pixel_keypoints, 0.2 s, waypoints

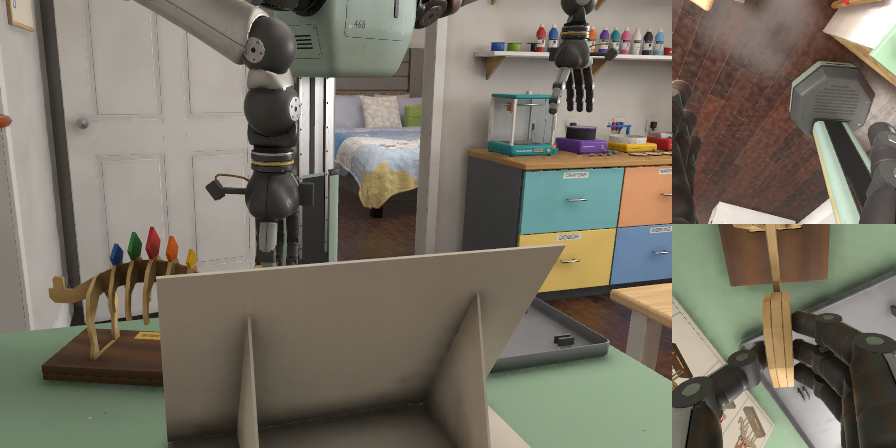R -91 68 866, -2 97 26, 7 -26 96, 10, tips 0 -17 145, 23 13 146, 0 11 147, -23 12 147. L 536 -273 1381, -1 97 25, -69 17 -70, 126, tips 0 76 145, 23 -74 147, 0 -74 147, -23 -74 147. Base. Camera 439, 1 -97 -25

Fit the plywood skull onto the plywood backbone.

R436456502435579507438572497t500516493i500493497m500487495r500492497 L734243500715325500741322500 B500500500
